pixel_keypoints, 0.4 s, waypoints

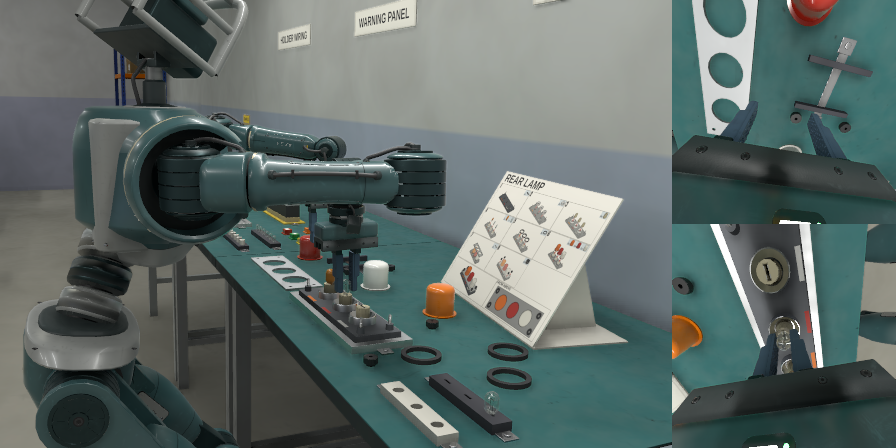R 19 115 1259, 0 98 19, -93 7 -36, 18. L -16 30 1600, -2 98 19, 93 -6 37, 70. Base. Camera 419, 2 -98 -19

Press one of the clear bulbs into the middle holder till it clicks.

R509497500521588502497593498 L493443500 B500500500
